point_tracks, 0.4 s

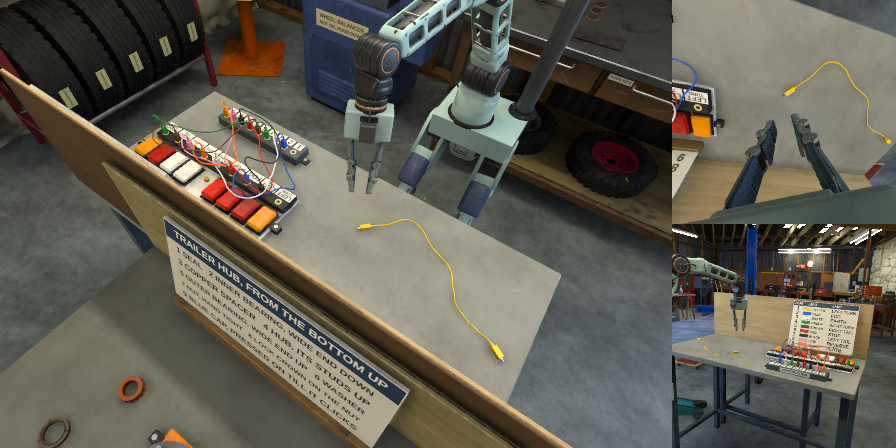R 57 -94 896, -6 76 64, 99 12 -5, 28. Base. Camera 836, 3 -59 -81
0: (366.1, 134.1, 0.819)
1: (349.8, 180.5, 0.897)
2: (370.5, 182.9, 0.895)
base: (0.000, 0.000, 0.000)

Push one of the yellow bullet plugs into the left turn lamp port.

0: (367.1, 143.9, 0.816)
1: (352.9, 187.0, 0.904)
2: (373.2, 185.2, 0.909)
